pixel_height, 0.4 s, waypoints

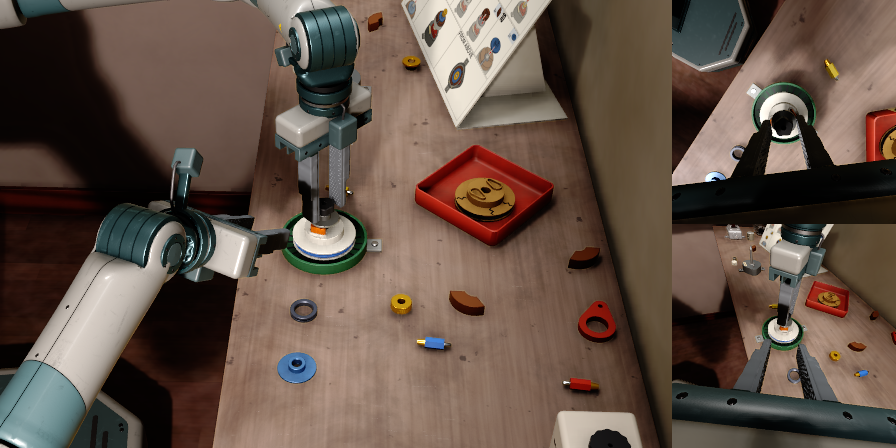R -87 806 908, 39 57 72, 88 0 -48, 40. L -12 874 1043, 0 100 0, 72 0 70, 39. Base. Camera 951, 0 66 75, 100 0 0

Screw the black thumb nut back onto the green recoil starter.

R262231144 L324203077500380500500 B500500500
